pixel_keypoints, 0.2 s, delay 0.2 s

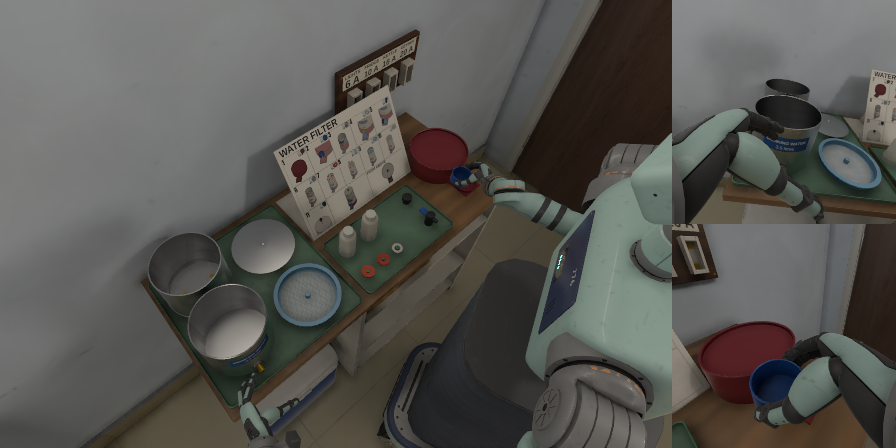R 383 -148 1267, -64 6 76, 51 -71 48, 52, tips 13 6 104, 18 70 105, 4 72 105. L -124 330 828, 38 -28 88, 89 39 -26, 81, tips 13 10 103, 18 -89 104, 3 -90 105. Base. Camera 1870, 0 -55 -83

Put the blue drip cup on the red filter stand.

R667416540627433543635416536t502515499i499491499m500495499 L402810500t500500500i500500500m500500500
